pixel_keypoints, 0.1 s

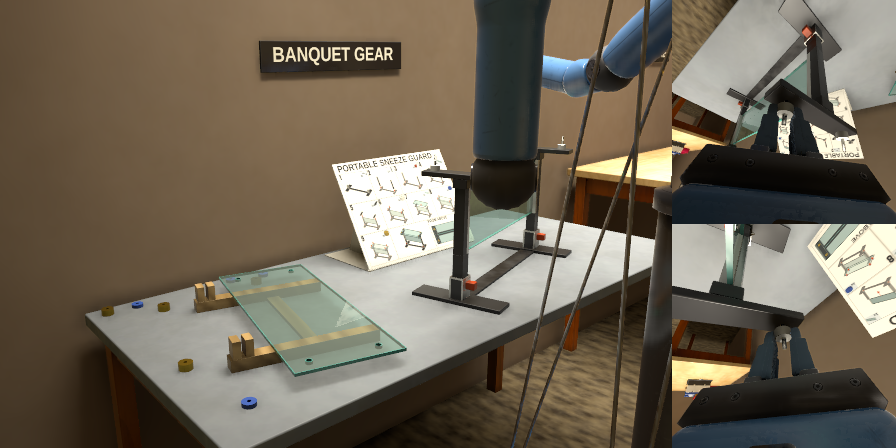R 507 -251 1730, 8 71 70, -99 -1 11, 20. L 336 -129 1282, 8 71 70, -99 0 11, 19. Base. Camera 532, -2 -97 -25

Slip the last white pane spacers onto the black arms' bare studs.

R680318501678371501671371500 L662341501651412500661412502 B500500500
